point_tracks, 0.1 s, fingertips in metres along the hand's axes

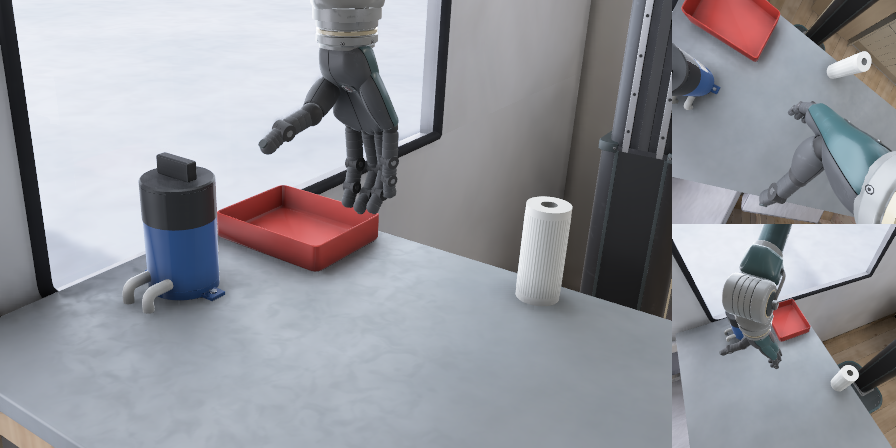R -24 -45 794, -43 90 -9, 57 35 74, 96, tips 15 -24 116, 21 118 117, 4 119 117, -13 119 114, -28 115 94. Base. Camera 1298, 2 -92 -40
0: (361.9, 72.9, 0.805)
1: (275.0, 154.3, 0.751)
2: (343.5, 199.2, 0.837)
3 thumb: (0.015, -0.024, 0.116)
4 index: (0.021, 0.118, 0.117)
5 middle: (0.004, 0.119, 0.117)
6 ring: (-0.013, 0.119, 0.114)
7 little: (-0.028, 0.115, 0.094)
base: (0.000, 0.000, 0.000)

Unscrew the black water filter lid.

0: (338.0, 95.4, 0.810)
1: (244.8, 174.6, 0.759)
2: (340.9, 225.1, 0.809)
3 thumb: (0.015, -0.025, 0.116)
4 index: (0.021, 0.118, 0.116)
6 ring: (-0.013, 0.119, 0.113)
7 little: (-0.028, 0.117, 0.092)
